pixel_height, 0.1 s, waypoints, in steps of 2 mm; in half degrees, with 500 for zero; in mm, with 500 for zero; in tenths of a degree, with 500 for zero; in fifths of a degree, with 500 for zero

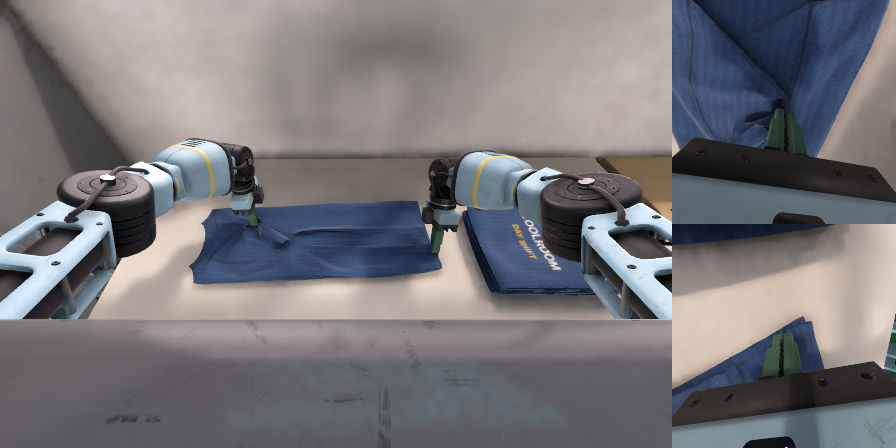R 273 605 391, 0 89 -46, 0 -46 -89, 3. L -244 603 485, 1 99 -11, -2 11 99, 3. Base. Head 0 52. Camera 1433, 0 79 62, 100 0 0

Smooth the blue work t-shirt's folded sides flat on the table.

R434246414500500500501 L253220415500500500501 B500500500 E497501
